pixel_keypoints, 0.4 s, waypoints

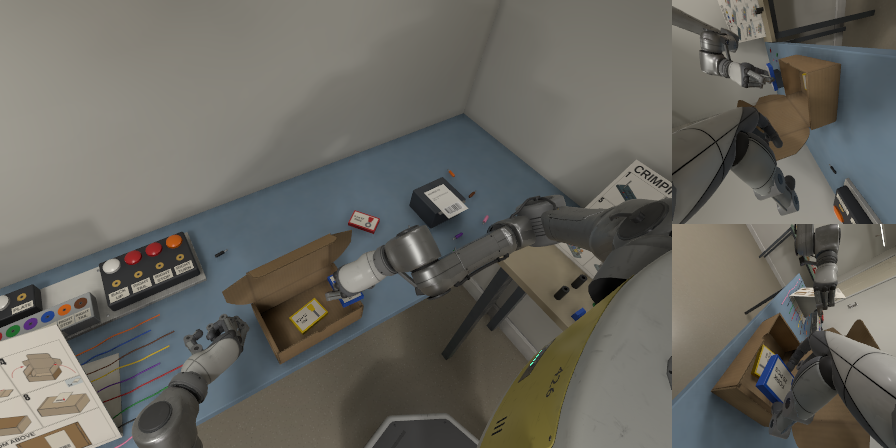R 23 154 910, -22 28 93, -89 34 -31, 32, tips 14 17 125, 16 83 125, 7 48 68, -11 47 60. L -256 213 798, -43 -41 81, -89 35 -29, 30, tips 14 -19 122, 17 -82 124, 6 -47 81, -11 -43 71. Base. Camera 927, 2 -61 -79

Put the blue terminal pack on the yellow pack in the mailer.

R499603489492607488479618491t500508499i502492498m500500501r500500500 L389711500366658500390642500t500500500m500500500r500500499 B500500500
